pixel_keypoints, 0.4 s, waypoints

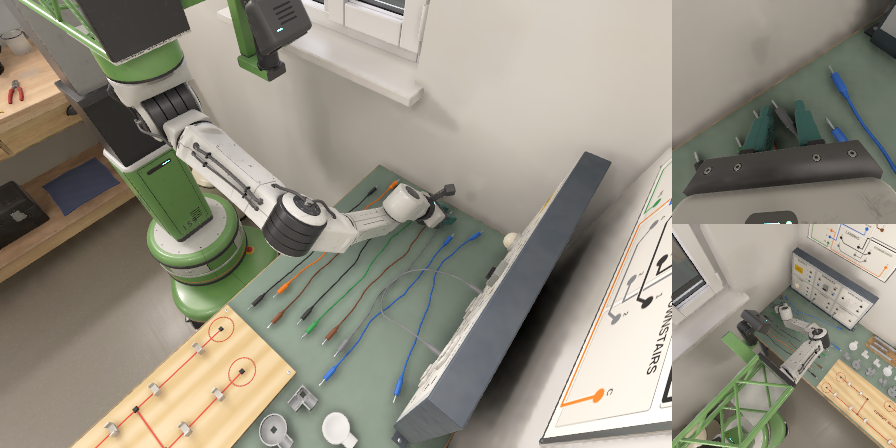R 330 -26 1002, 72 13 68, 39 74 -55, 32. Base. Camera 1691, -2 -58 -81

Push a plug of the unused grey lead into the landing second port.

R588478508607484498611491516 B500500500
